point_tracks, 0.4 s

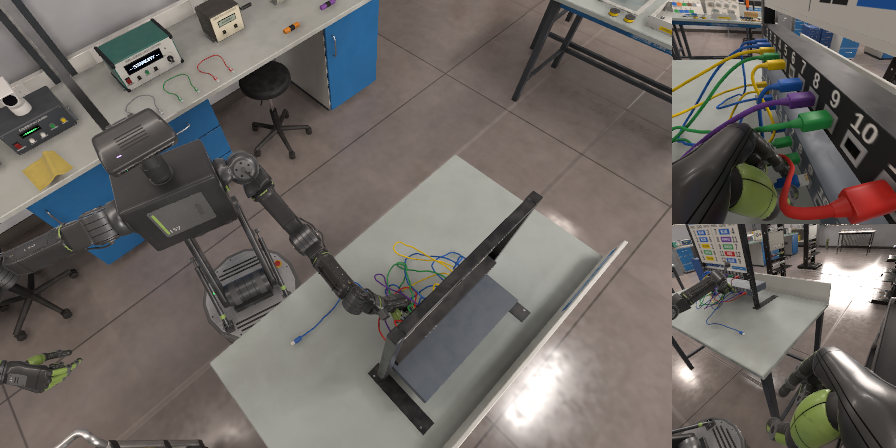R -724 365 1030, 38 -10 92, 85 43 -30, 14, tips 15 26 124, 15 68 126, 7 43 74, -10 41 65, -22 39 60. L 237 317 1210, 49 78 40, -74 61 -29, 1, tips 14 -36 125, 16 -59 125, 7 -45 62, -10 -43 56, -22 -41 51. Base. Camera 1322, -6 -49 -87
0: (20.3, 377.6, 0.920)
1: (66.6, 353.2, 1.035)
2: (74.5, 359.9, 1.025)
3: (0.015, 0.026, 0.124)
4: (0.015, 0.068, 0.126)
5: (0.007, 0.043, 0.074)
6: (-0.010, 0.041, 0.065)
7: (-0.022, 0.039, 0.060)
10: (392.8, 295.5, 1.162)
11: (406.5, 323.9, 1.207)
12: (410.9, 319.4, 1.213)
13: (0.014, -0.036, 0.125)
14: (0.016, -0.059, 0.125)
15: (0.007, -0.045, 0.062)
16: (-0.010, -0.043, 0.056)
17: (-0.022, -0.041, 0.051)
base: (0.000, 0.000, 0.000)

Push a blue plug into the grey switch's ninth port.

0: (20.5, 377.6, 0.920)
1: (66.7, 353.3, 1.035)
2: (74.7, 360.0, 1.025)
4: (0.015, 0.067, 0.126)
10: (393.9, 296.2, 1.162)
11: (407.5, 324.5, 1.207)
12: (411.7, 320.2, 1.213)
13: (0.016, -0.055, 0.118)
14: (0.019, -0.041, 0.119)
17: (-0.021, -0.041, 0.051)
